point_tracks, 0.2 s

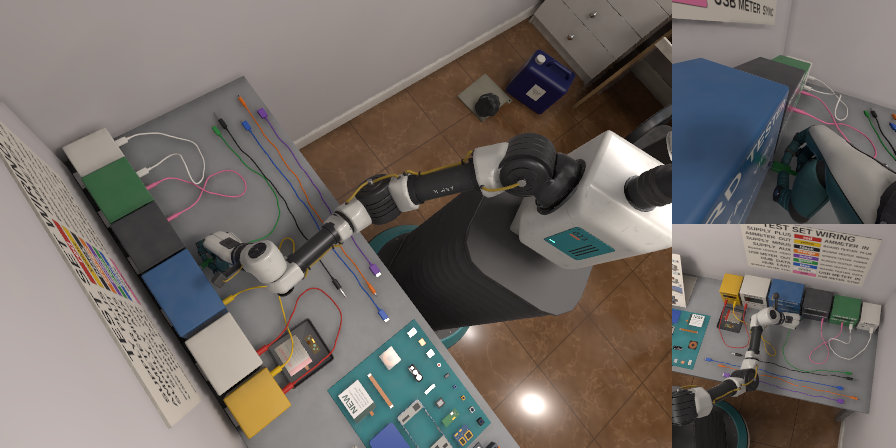R -323 98 1060, -50 49 72, -60 -79 12, 2, tips 17 34 106, 19 58 108, 6 46 62, -10 43 55, -22 42 51. Base. Camera 1118, 18 -29 -94
0: (221.0, 240.2, 0.974)
1: (209.1, 265.6, 1.059)
2: (204.1, 258.4, 1.062)
3: (0.017, 0.034, 0.106)
4: (0.019, 0.058, 0.108)
5: (0.006, 0.046, 0.062)
6: (-0.010, 0.043, 0.055)
7: (-0.022, 0.042, 0.051)
base: (0.000, 0.000, 0.000)

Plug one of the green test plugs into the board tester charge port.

0: (220.6, 241.6, 0.973)
1: (208.0, 266.5, 1.057)
2: (203.6, 260.1, 1.060)
3: (0.019, 0.043, 0.102)
4: (0.020, 0.049, 0.102)
5: (0.006, 0.045, 0.063)
6: (-0.010, 0.043, 0.056)
